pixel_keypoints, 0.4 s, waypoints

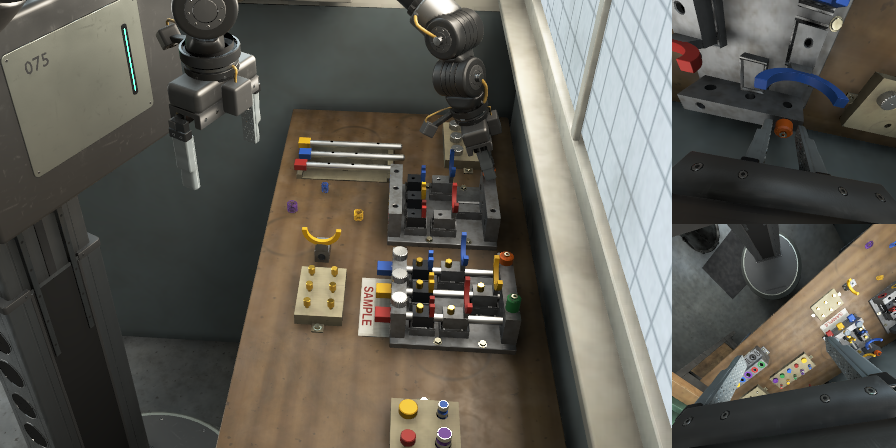R -144 -87 992, 0 77 63, 53 -54 65, 110. L 296 -110 1527, 36 74 57, 7 -63 77, 33. Base. Camera 964, 0 -78 -63

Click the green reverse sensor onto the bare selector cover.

R376268500 L634319490 B500500500
